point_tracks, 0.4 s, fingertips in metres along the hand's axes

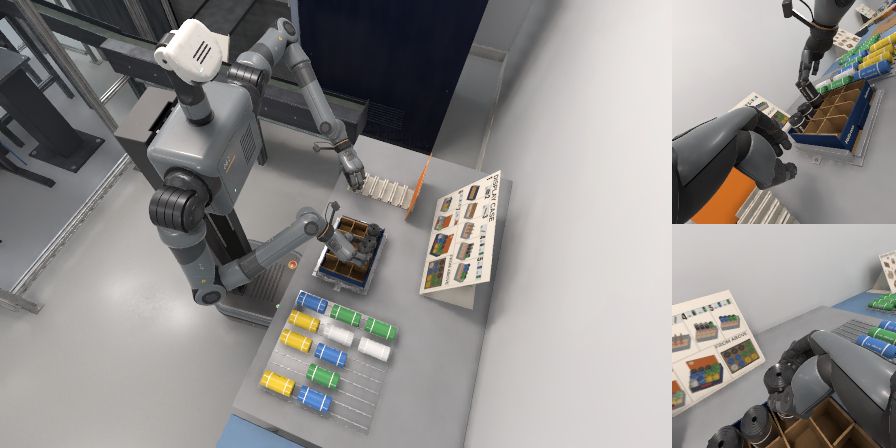R 91 83 1227, 67 11 73, 36 82 -45, 40, tips 18 19 123, 26 75 124, 6 75 124, -14 43 56. L 66 -145 1387, 20 76 62, -47 -49 74, 20, tips 17 -29 123, 25 -65 124, 6 -65 124, -13 -40 66. Base. Camera 1275, 2 -48 -88
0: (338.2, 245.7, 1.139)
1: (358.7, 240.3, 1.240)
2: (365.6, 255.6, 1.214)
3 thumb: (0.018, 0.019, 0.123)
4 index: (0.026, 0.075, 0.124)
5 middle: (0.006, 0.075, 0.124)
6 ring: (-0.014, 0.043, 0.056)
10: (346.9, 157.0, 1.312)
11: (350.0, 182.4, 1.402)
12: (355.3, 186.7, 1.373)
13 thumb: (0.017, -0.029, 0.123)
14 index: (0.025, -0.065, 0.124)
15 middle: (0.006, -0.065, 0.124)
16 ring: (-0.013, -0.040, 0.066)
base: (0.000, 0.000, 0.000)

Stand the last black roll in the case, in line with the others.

0: (339.2, 245.9, 1.147)
1: (360.6, 242.2, 1.244)
2: (365.8, 253.7, 1.224)
3 thumb: (0.022, 0.052, 0.113)
4 index: (0.025, 0.058, 0.120)
5 middle: (0.006, 0.059, 0.119)
6 ring: (-0.013, 0.043, 0.056)
10: (346.9, 157.0, 1.312)
11: (349.9, 182.4, 1.402)
12: (355.2, 186.7, 1.373)
16 ring: (-0.013, -0.041, 0.066)
